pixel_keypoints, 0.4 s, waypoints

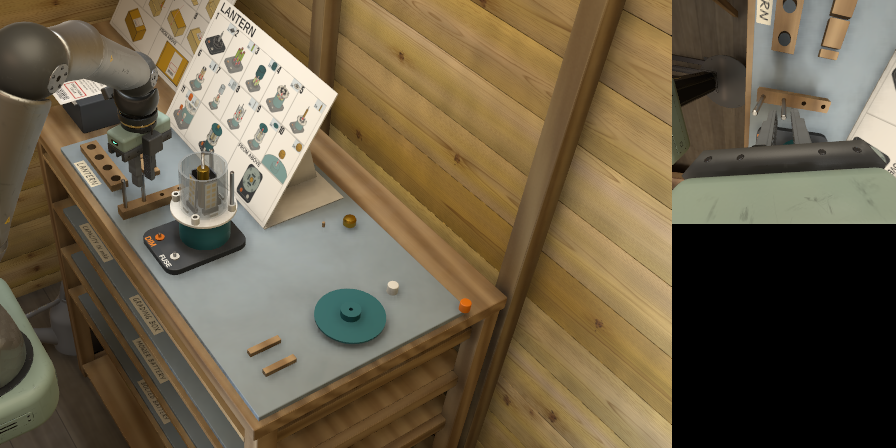R -364 -90 1578, -8 75 66, 63 -47 62, 19. Camera 1100, 8 -75 -66

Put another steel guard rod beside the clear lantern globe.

R303351500304432505312426497
